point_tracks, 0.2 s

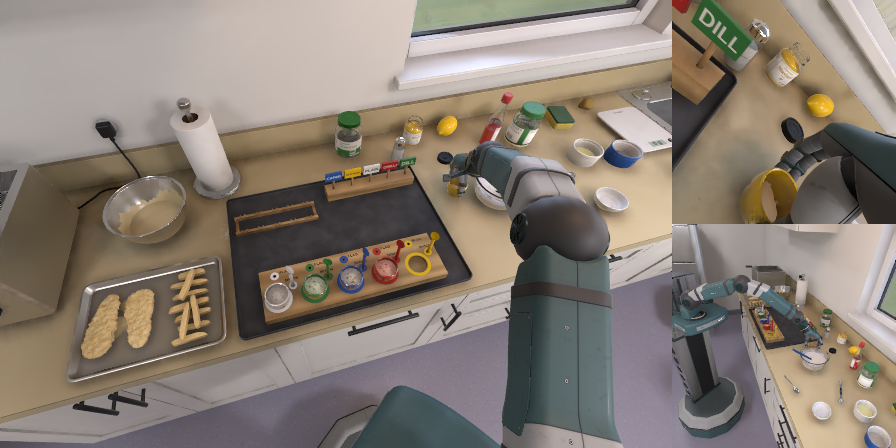R 361 -119 944, 14 58 81, 3 -82 58, 50, tips 16 13 124, 24 78 126, 6 78 125. Base. Head 40 55. Camera 738, 0 -58 -82
0: (464.4, 152.3, 0.848)
1: (459.0, 191.9, 0.924)
2: (454.5, 174.3, 0.965)
3: (0.016, 0.013, 0.124)
4: (0.024, 0.078, 0.126)
5: (0.006, 0.078, 0.125)
base: (0.000, 0.000, 0.000)
head: (0.696, 0.954)

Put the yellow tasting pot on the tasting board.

0: (464.5, 152.0, 0.847)
1: (458.6, 189.7, 0.928)
2: (455.1, 175.8, 0.960)
3: (0.015, 0.023, 0.124)
4: (0.024, 0.072, 0.125)
5: (0.006, 0.074, 0.124)
